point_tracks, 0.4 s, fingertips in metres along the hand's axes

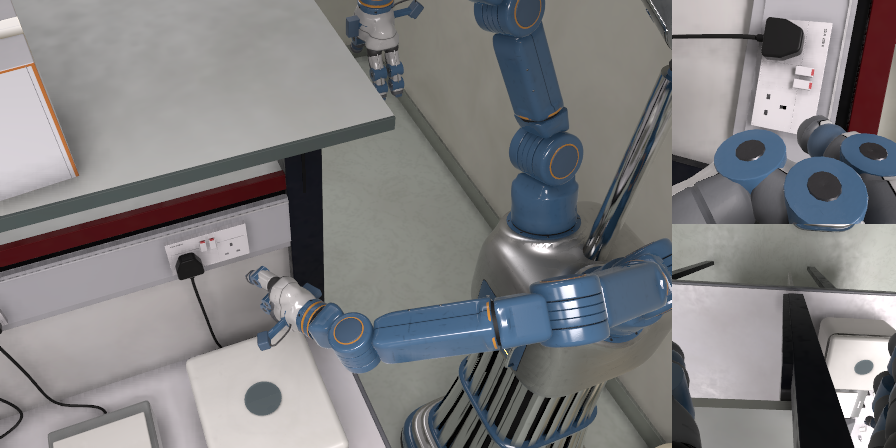R 64 -282 1189, 0 66 75, 36 70 -61, 115, tips 0 -72 116, 15 70 117, -15 70 117. L -125 108 1137, -71 -32 62, -27 -70 -66, 0, tips 0 20 119, 15 11 51, -15 12 50. Camera 2248, 0 -66 -75
0: (374.5, 2.1, 1.099)
1: (356.7, 43.2, 1.230)
2: (387.0, 85.4, 1.148)
3 thumb: (0.000, -0.072, 0.116)
4 index: (0.015, 0.070, 0.117)
5 middle: (-0.015, 0.070, 0.117)
10: (309.9, 315.3, 1.062)
11: (259.0, 282.8, 1.130)
12: (263.0, 290.3, 1.144)
13 thumb: (0.000, 0.020, 0.119)
14 index: (0.015, 0.011, 0.051)
15 middle: (-0.015, 0.012, 0.050)

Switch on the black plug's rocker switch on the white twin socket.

0: (374.6, 2.0, 1.099)
1: (356.8, 43.1, 1.230)
2: (387.1, 85.3, 1.148)
10: (292.2, 313.4, 1.109)
11: (239.3, 276.7, 1.158)
12: (242.8, 283.3, 1.176)
14 index: (0.015, -0.003, 0.033)
15 middle: (-0.015, -0.007, 0.031)
